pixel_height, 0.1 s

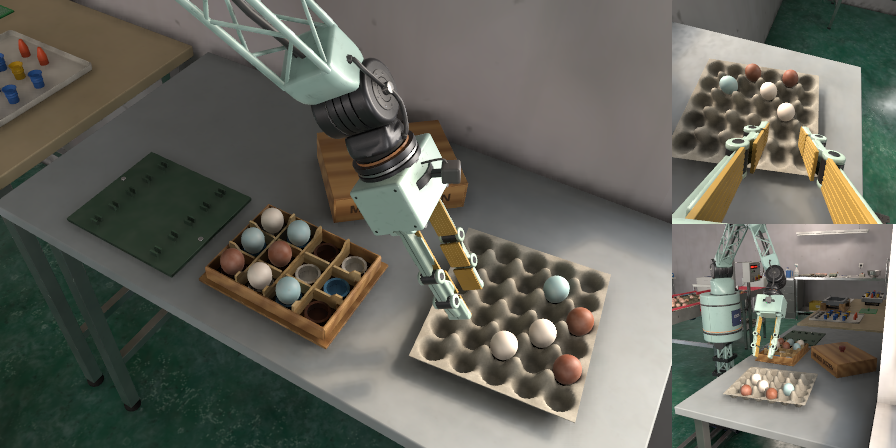R 191 765 597, 49 84 -24, -43 -1 -90, 50. Base. Camera 876, 0 72 69, 100 -1 0

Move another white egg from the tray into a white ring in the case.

R496307104500500497500 B500500500
